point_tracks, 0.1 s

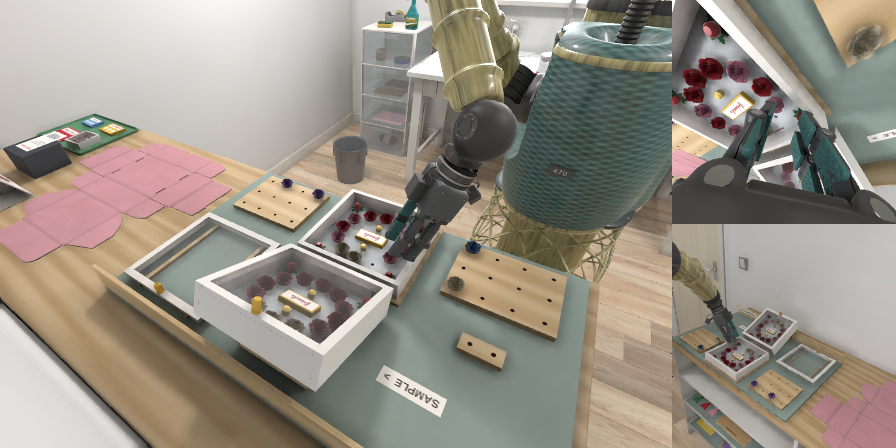R 122 32 632, -39 71 58, 1 64 -77, 33. Base. Camera 528, -4 -77 -64
0: (439.0, 190.2, 0.562)
1: (399.8, 231.3, 0.652)
2: (404.5, 250.9, 0.612)
base: (0.000, 0.000, 0.000)

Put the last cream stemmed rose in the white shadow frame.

0: (472.3, 198.5, 0.533)
1: (428.1, 236.9, 0.630)
2: (430.1, 258.7, 0.588)
